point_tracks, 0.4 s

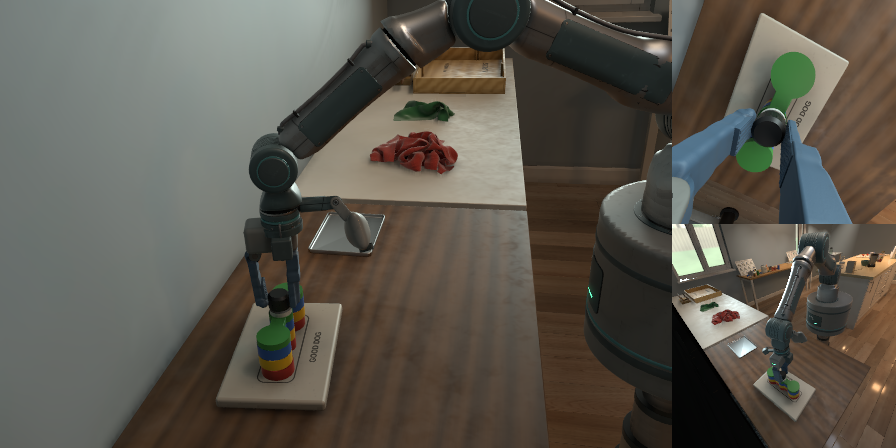R -80 126 1088, 6 89 46, 100 -8 1, 36. Base. Camera 725, -6 -89 -45
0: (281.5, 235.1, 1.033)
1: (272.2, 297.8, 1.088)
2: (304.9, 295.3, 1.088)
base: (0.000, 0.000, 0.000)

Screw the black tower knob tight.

0: (276.8, 239.2, 1.021)
1: (276.1, 296.2, 1.091)
2: (292.2, 306.4, 1.061)
